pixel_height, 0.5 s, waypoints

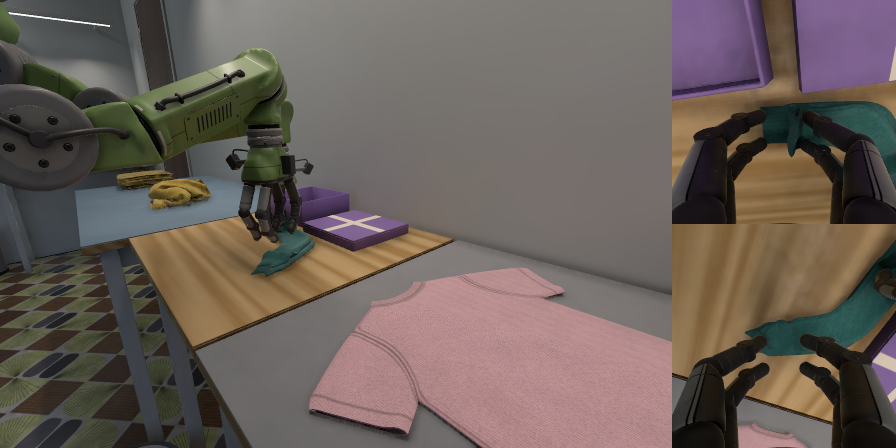R -120 174 567, 0 100 1, 44 -1 90, 36, tips 18 -26 146, 18 26 147, -18 26 146, -18 -26 146. L -139 213 749, 0 100 0, 49 0 -87, 39, tips 19 28 147, 18 -28 147, -18 -28 147, -18 28 147. Base. Camera 241, -1 28 96, 100 4 0

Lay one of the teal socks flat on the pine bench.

R280227077500500500499t500500500i500500500m500500500r500500500 L281215044500501500499t500499500i500501500m500501500r500499500
